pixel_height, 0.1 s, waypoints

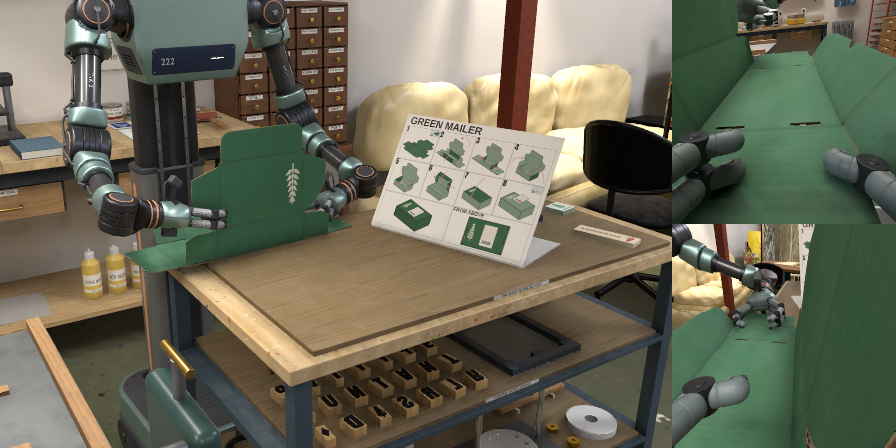R -258 522 1526, 74 23 63, 66 -9 -75, 45, tips 0 -32 129, 12 31 130, -12 30 131. L -94 610 1753, -74 25 -63, -61 15 78, 54, tips 0 36 134, 12 -35 135, -12 -34 135. Base. Camera 636, 0 33 94, 100 0 0

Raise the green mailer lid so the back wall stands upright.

R213215109489495492499t500500500i500498500m500500500 L297223015503500501506t500501501i500500500m500494503 B500500499
